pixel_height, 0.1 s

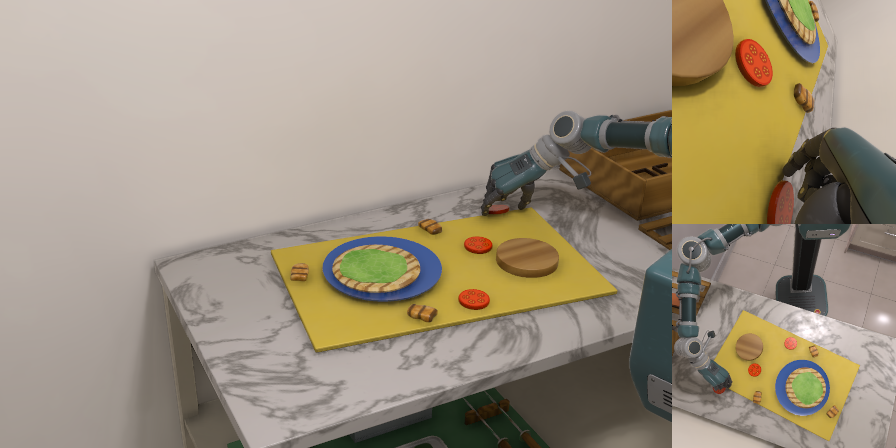R 334 895 1639, -12 92 38, -96 -1 -29, 48, tips 14 1 124, 15 84 125, 6 44 74, -9 40 66, -22 39 59. Base. Camera 920, -1 49 87, 100 1 0

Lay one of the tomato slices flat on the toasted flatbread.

R501208024500500500501t501503500i500506500m500500500r500500500l500500500 B500500500
